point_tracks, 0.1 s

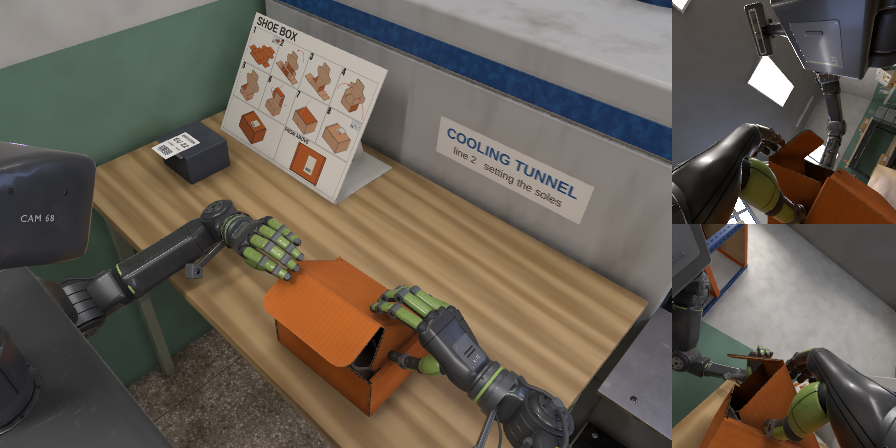R 75 153 773, -68 -3 73, -29 -91 -31, 67, tips 16 7 125, 21 89 125, 4 89 125, -12 90 121, -28 92 108. L -68 83 840, 79 56 -25, 8 31 95, 85, tips 12 2 124, 21 -98 125, 4 -98 125, -13 -99 122, -28 -98 105. Base. Camera 770, 0 -74 -67
0: (459.9, 347.9, 0.685)
1: (396.0, 356.7, 0.786)
2: (379.9, 304.6, 0.759)
3: (0.016, 0.007, 0.125)
4: (0.021, 0.089, 0.125)
5: (0.004, 0.089, 0.125)
6: (-0.012, 0.090, 0.121)
7: (-0.028, 0.092, 0.108)
10: (232.4, 233.4, 0.869)
11: (295.6, 284.2, 0.889)
12: (284.8, 269.3, 0.790)
13: (0.012, 0.002, 0.124)
14: (0.021, -0.098, 0.125)
15: (0.004, -0.098, 0.125)
16: (-0.013, -0.099, 0.122)
17: (-0.028, -0.098, 0.105)
base: (0.000, 0.000, 0.000)

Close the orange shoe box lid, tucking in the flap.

0: (459.6, 348.9, 0.687)
1: (396.1, 358.2, 0.789)
2: (379.5, 304.8, 0.761)
3: (0.013, 0.002, 0.125)
4: (0.022, 0.085, 0.125)
6: (-0.012, 0.089, 0.121)
10: (228.6, 241.1, 0.870)
11: (297.2, 285.5, 0.897)
12: (278.5, 279.3, 0.785)
13: (0.011, 0.019, 0.120)
14: (0.021, -0.099, 0.125)
